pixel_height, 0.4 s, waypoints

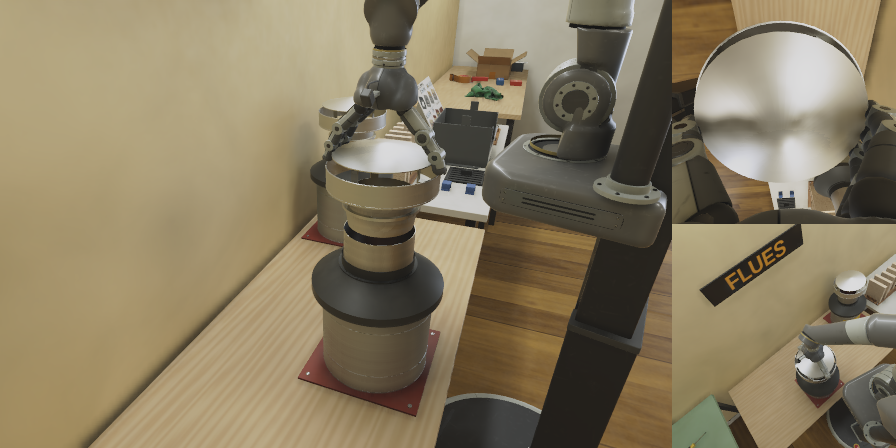R 89 299 821, -2 100 1, -87 -2 49, 152, tips 0 -113 162, 30 104 170, 0 108 166, -30 104 170. Camera 809, 0 47 88, 100 0 0

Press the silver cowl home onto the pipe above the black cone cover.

R381159508500500500500t500533515i500479509m500482508r500475510
